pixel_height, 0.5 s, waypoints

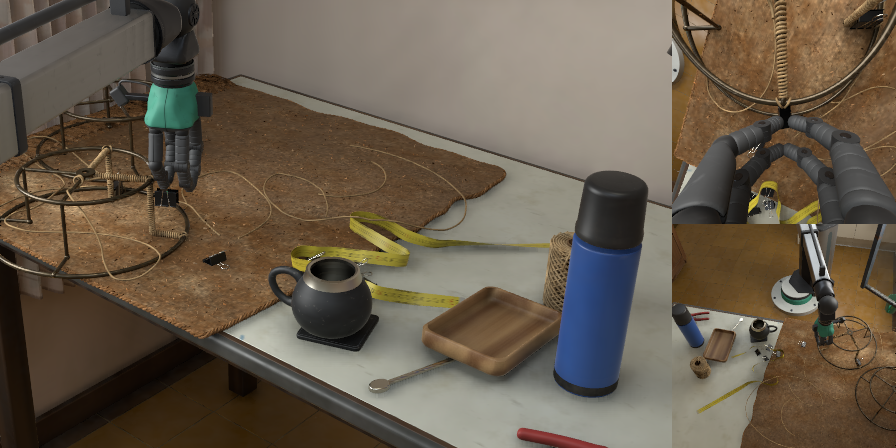R -209 633 1382, 0 100 0, 14 0 99, 4, tips 18 -8 145, 18 13 145, -18 5 146, -18 -6 146. Camera 735, 1 45 89, 100 -3 0

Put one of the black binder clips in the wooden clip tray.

R176151145500500500496t500509495i500485494m500481490r500518491
